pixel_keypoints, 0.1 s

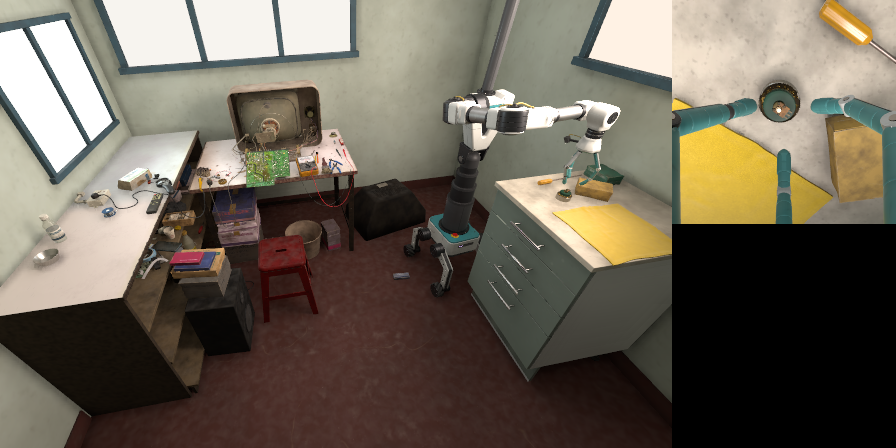R 1052 -196 1411, 4 78 62, 96 -21 21, 62, tips 0 -38 200, 32 19 200, -32 19 200. Base. Camera 1743, -3 -79 -62

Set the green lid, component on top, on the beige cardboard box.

R744399503724439502740434504t500500500i500500500m500500500 B500500500
